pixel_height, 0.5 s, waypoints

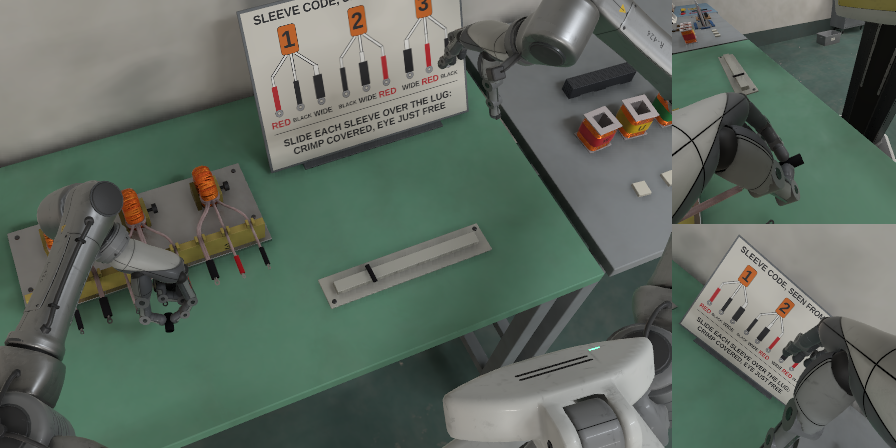R 262 905 823, 0 100 0, -49 0 87, 104, tips 9 -10 133, 25 112 135, 7 113 135, -11 113 131. L -199 1144 519, 11 87 -49, -97 -1 -23, 0, tips 18 -40 122, 19 -61 124, 7 -48 68, -11 -46 60. Base. Camera 1211, 5 85 53, 100 -6 0

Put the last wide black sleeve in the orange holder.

R468085306500500500500 L167317065500500501501t500498499i501503498m500501503r500500503 B500500500
